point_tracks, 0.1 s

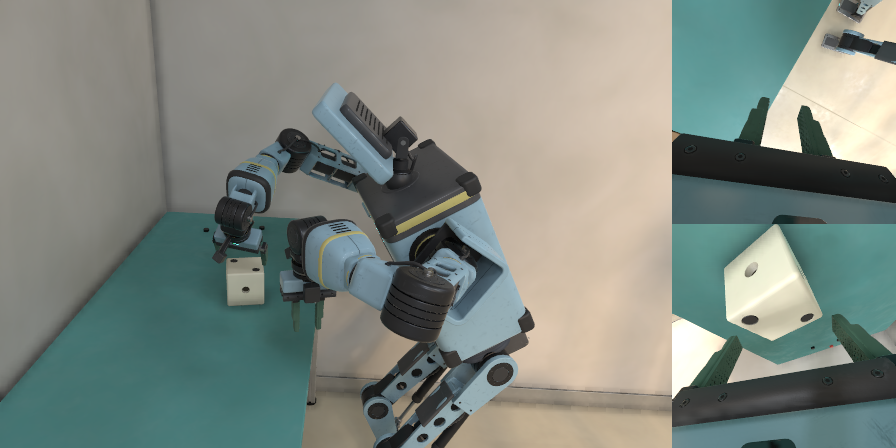R -250 86 1438, -4 53 85, -98 -20 7, 110. L -62 213 1141, -4 92 39, 97 -6 25, 36. Base. Camera 786, 5 -92 -39
0: (236.9, 231.9, 1.336)
1: (265.2, 259.8, 1.433)
2: (218.7, 250.0, 1.443)
10: (307.3, 273.0, 1.095)
11: (318.9, 321.3, 1.148)
12: (293.2, 324.1, 1.134)
base: (0.000, 0.000, 0.000)

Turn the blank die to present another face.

0: (239.6, 237.5, 1.328)
1: (266.8, 259.8, 1.436)
2: (218.5, 254.4, 1.431)
10: (307.2, 273.0, 1.095)
11: (318.8, 321.3, 1.148)
12: (293.1, 324.1, 1.134)
